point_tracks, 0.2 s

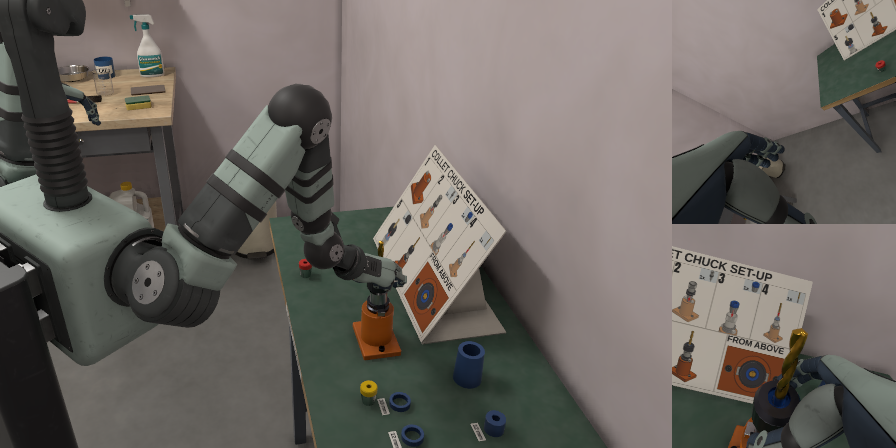R 85 111 1245, 5 41 91, 100 6 -8, 57, tips 13 4 105, 20 74 105, 5 74 106, -9 34 54. L -570 -213 1369, 0 86 51, -63 39 -67, 81, tips 13 10 103, 18 -89 104, 3 -89 105, -11 -90 102. Base. Camera 895, 1 -86 -51
0: (378.3, 256.4, 1.136)
1: (358.1, 277.2, 1.248)
2: (396.8, 279.6, 1.242)
3: (0.013, 0.004, 0.105)
4: (0.020, 0.074, 0.105)
5: (0.005, 0.074, 0.106)
6: (-0.009, 0.034, 0.054)
10: (63.3, 72.4, 1.308)
11: (53.8, 132.9, 1.336)
12: (95.6, 119.6, 1.403)
13: (0.013, 0.010, 0.103)
14: (0.018, -0.089, 0.104)
15: (0.003, -0.089, 0.105)
16: (-0.011, -0.090, 0.102)
base: (0.000, 0.000, 0.000)

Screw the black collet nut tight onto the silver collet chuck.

0: (389.0, 256.6, 1.136)
1: (359.5, 280.3, 1.240)
2: (397.5, 277.1, 1.250)
5: (0.005, 0.074, 0.105)
6: (-0.009, 0.034, 0.055)
10: (63.2, 72.4, 1.308)
11: (53.8, 132.9, 1.336)
12: (95.5, 119.6, 1.403)
